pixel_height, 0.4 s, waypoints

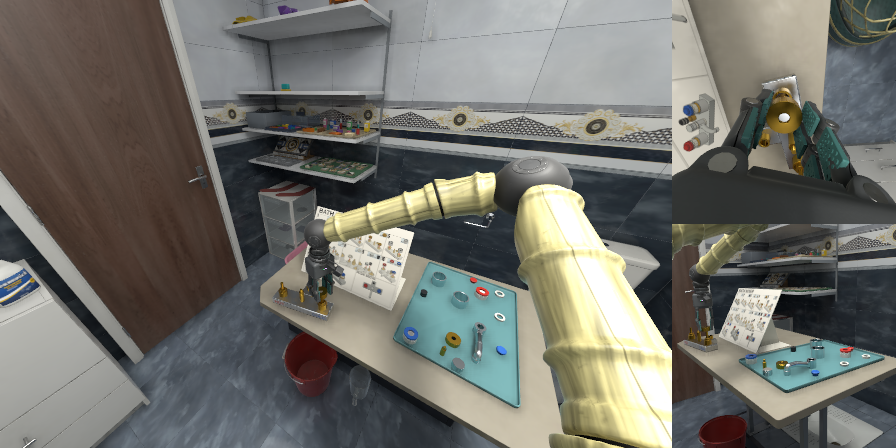R -51 586 544, -1 100 0, -79 -1 -62, 40. Base. Camera 702, 0 51 86, 100 0 0

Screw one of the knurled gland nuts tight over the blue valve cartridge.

R321289114500500500491 B500500500
